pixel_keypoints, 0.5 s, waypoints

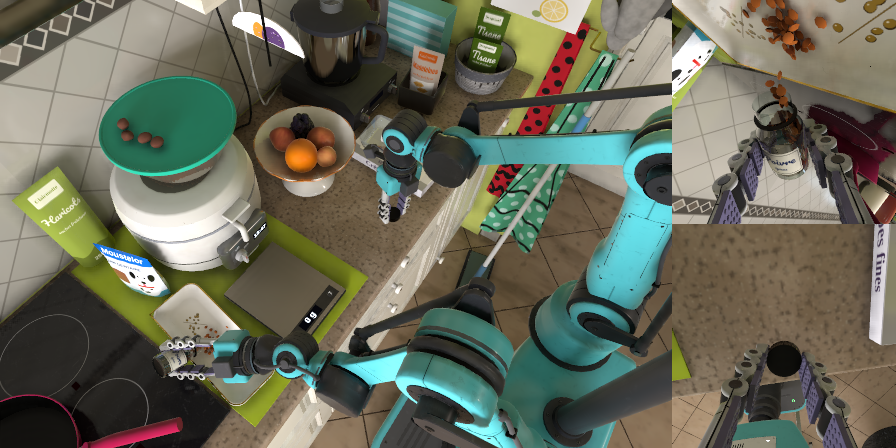R 133 -30 1062, 2 54 84, 85 -46 27, 34. L -307 256 879, -93 12 35, 21 95 22, 40. Camera 1848, -2 -54 -84

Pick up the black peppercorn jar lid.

R577357458562420463579407461 L397687506347708502341672510
